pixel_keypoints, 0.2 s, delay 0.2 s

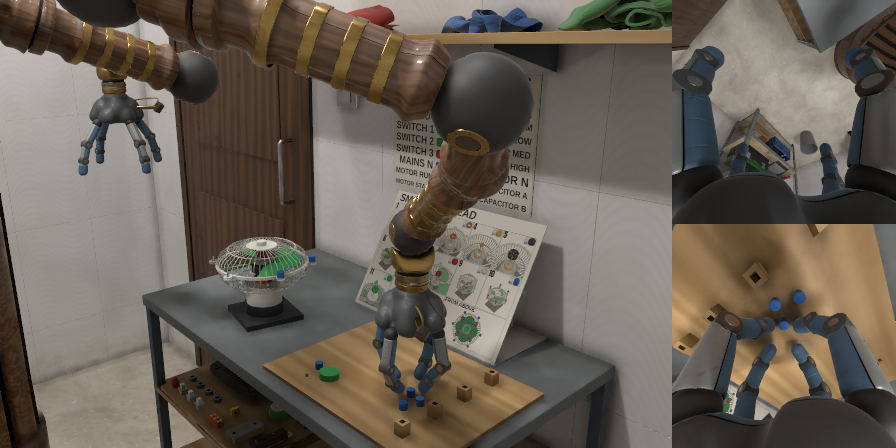R 135 282 1147, 1 96 29, -74 -18 64, 42, tips 0 -31 179, 30 1 179, 0 31 179, -30 0 179. L -568 -163 1661, 1 96 28, 77 17 -62, 195, tips 0 110 179, 110 0 179, 0 -110 179, -110 0 179. Base. Camera 634, -1 -96 -28

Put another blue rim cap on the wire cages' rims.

R573645502586743502558726502t500499500i501500499m500500500r500500500 L282339500310414500265400500 B500500500
